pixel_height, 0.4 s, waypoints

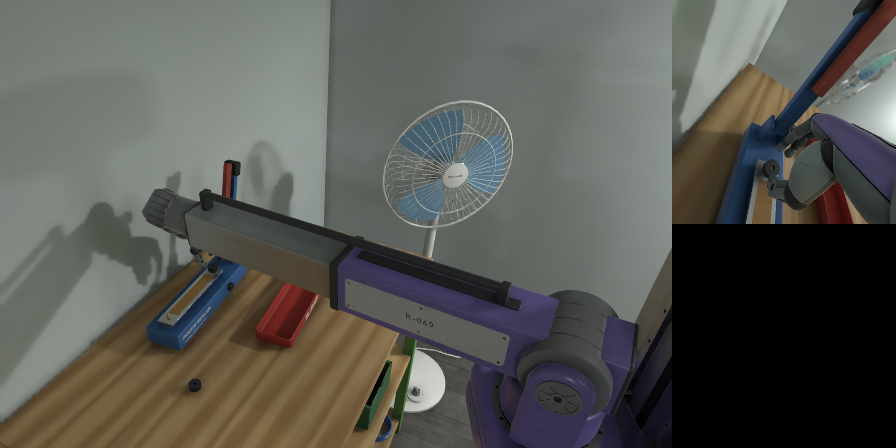R -273 757 964, 0 100 0, 66 0 76, 35, tips 15 22 121, 24 73 123, 7 73 123, -8 32 78, -18 32 70. Base. Camera 860, 2 56 83, 100 -4 0

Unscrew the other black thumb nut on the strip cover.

R212264083500500500499t500501501i500500501m500498500r499500500l500500500 B500500500
